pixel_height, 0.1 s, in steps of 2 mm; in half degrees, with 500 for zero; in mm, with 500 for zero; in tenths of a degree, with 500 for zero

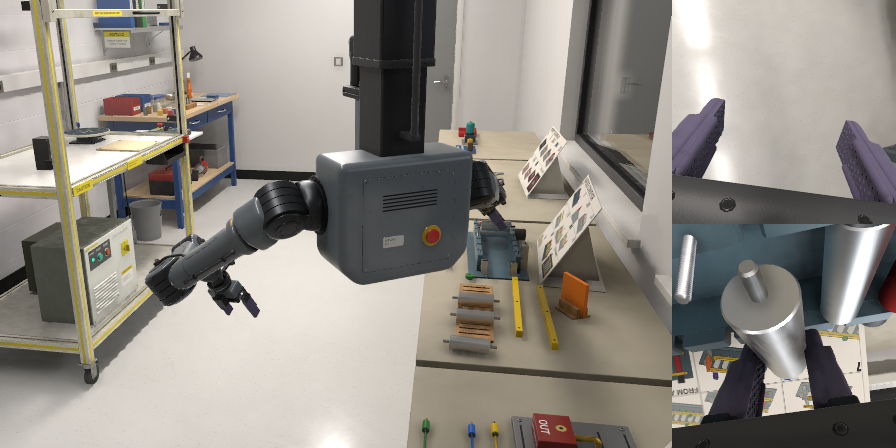R 579 716 2175, 63 77 -11, 17 0 99, 35. L -292 870 1809, 38 85 37, 86 -16 -49, 94. Base. Camera 1657, 0 31 95, 100 0 0

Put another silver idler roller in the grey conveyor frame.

R501225467500500500490 L241310394 B500500500
